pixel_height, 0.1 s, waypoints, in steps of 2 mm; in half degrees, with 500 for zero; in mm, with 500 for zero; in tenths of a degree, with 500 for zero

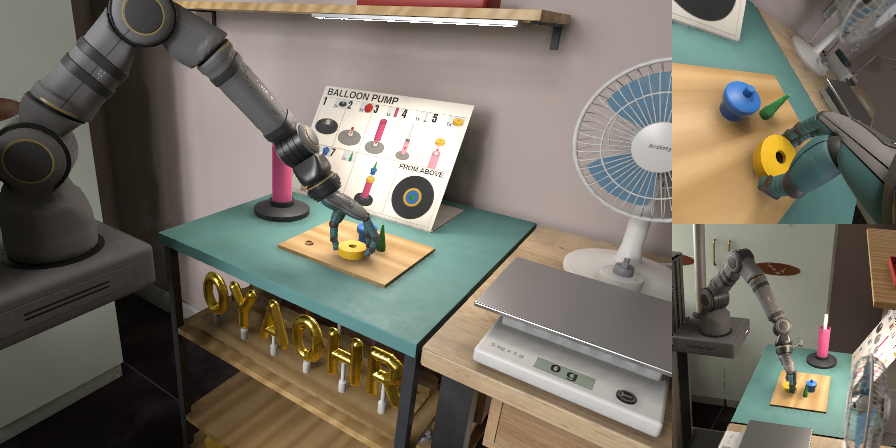R 45 393 847, -1 100 0, 98 1 -21, 50, tips 13 13 105, 18 77 107, 3 74 105. Base. Camera 1300, 2 38 93, 100 -5 0

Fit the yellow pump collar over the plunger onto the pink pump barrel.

R344201491500500500485t500509499i500499500m501490499 B500501500
